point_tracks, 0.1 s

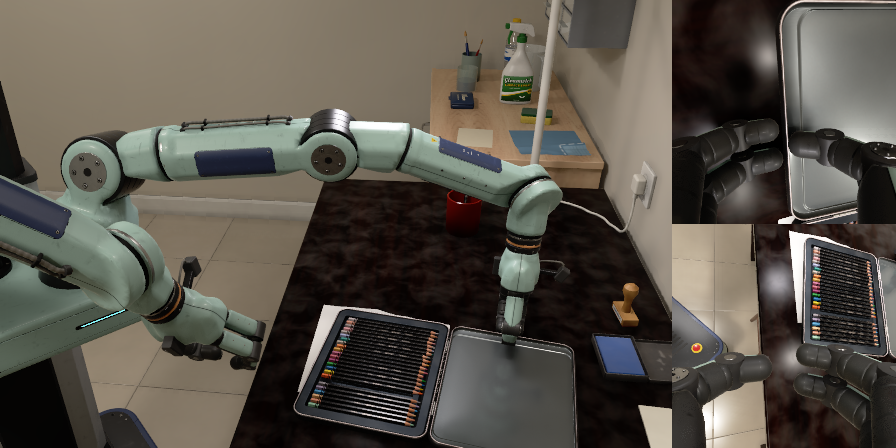R -158 195 968, 33 53 78, 93 -7 -35, 20, tips 0 -22 159, 15 20 160, -15 20 160. L 323 210 1217, -5 94 34, -28 31 -91, 6, tips 0 16 159, 15 -14 160, -15 -12 161. Camera 785, -2 -88 -48
0: (187.6, 320.9, 0.874)
1: (217.1, 353.7, 0.975)
2: (240.7, 353.8, 0.961)
3: (0.000, -0.022, 0.159)
4: (0.015, 0.020, 0.160)
5: (-0.015, 0.020, 0.160)
10: (516.8, 276.6, 1.176)
11: (507.4, 338.4, 1.205)
12: (508.0, 331.9, 1.229)
13: (0.000, 0.016, 0.159)
14: (0.015, -0.014, 0.160)
15: (-0.015, -0.012, 0.161)

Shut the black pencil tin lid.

0: (187.6, 320.9, 0.874)
1: (216.9, 353.7, 0.975)
2: (240.9, 353.8, 0.960)
10: (516.8, 276.6, 1.176)
11: (507.5, 337.6, 1.208)
12: (507.9, 332.6, 1.226)
13: (0.000, 0.012, 0.159)
14: (0.015, -0.009, 0.160)
15: (-0.015, -0.007, 0.160)
